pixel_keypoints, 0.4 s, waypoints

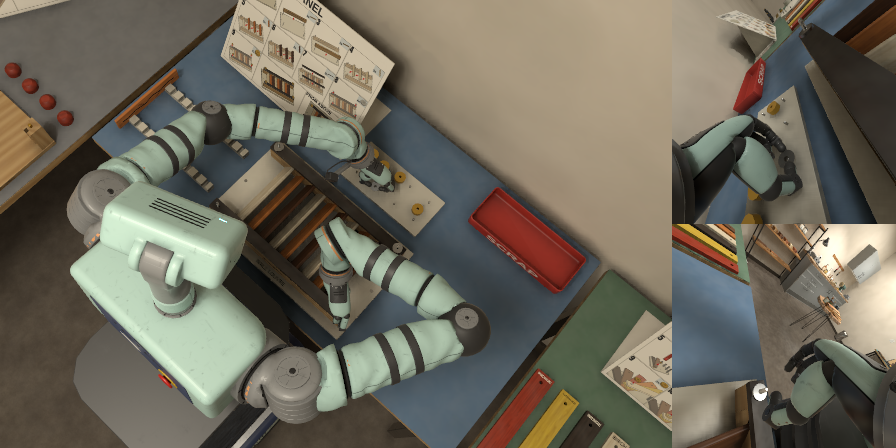R 8 180 1380, -5 32 95, 3 95 -32, 20, tips 14 17 91, 14 62 92, 5 37 62. L 95 -88 1585, -5 32 95, -94 -33 6, 9, tips 14 -24 91, 15 -53 92, 5 -37 56. Base. Camera 2305, 5 -32 -95

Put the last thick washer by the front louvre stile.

R506608500503610500503642499t500500500i500500500m500500500 L545398458536427461544431461t500492497i502509496m500499497 B500500500
